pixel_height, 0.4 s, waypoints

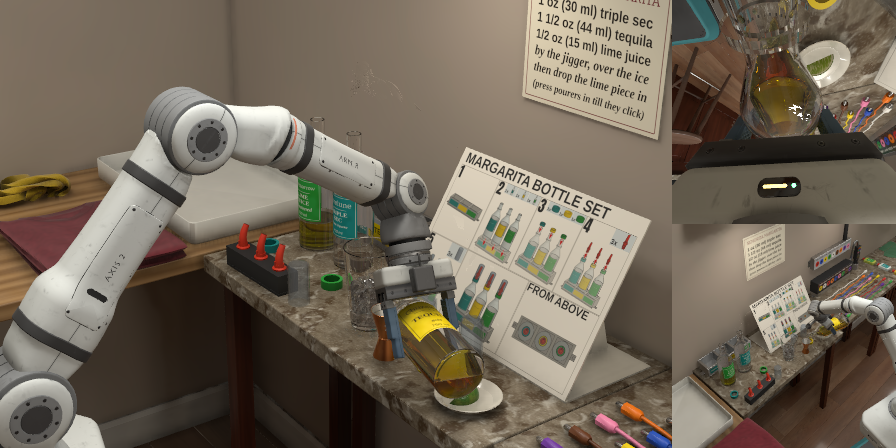R 130 763 1378, 17 86 -48, 94 0 33, 77. Base. Camera 865, 0 38 92, 100 0 0

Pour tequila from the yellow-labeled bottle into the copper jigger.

R424342106498500499490
